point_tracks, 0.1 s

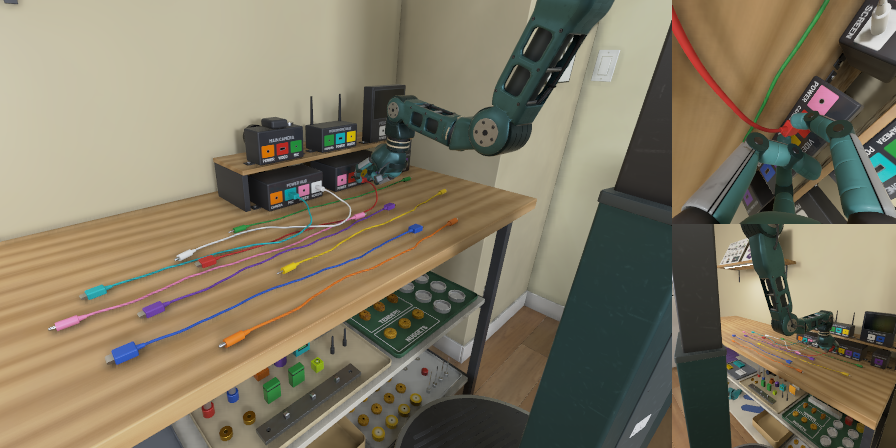R 87 -126 1072, -48 40 78, -45 -87 17, 27, tips 0 29 107, 16 9 152, -16 9 152. Base. Camera 370, 1 -91 -42
0: (389.5, 157.2, 0.979)
1: (368.7, 186.5, 1.068)
2: (361.1, 172.6, 1.076)
3: (0.000, 0.029, 0.107)
4: (0.016, 0.009, 0.152)
5: (-0.016, 0.009, 0.152)
base: (0.000, 0.000, 0.000)

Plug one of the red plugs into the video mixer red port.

0: (388.9, 156.6, 0.983)
1: (366.8, 184.0, 1.072)
2: (361.5, 174.5, 1.078)
3: (0.000, 0.029, 0.106)
4: (-0.004, -0.002, 0.140)
5: (0.004, -0.002, 0.140)
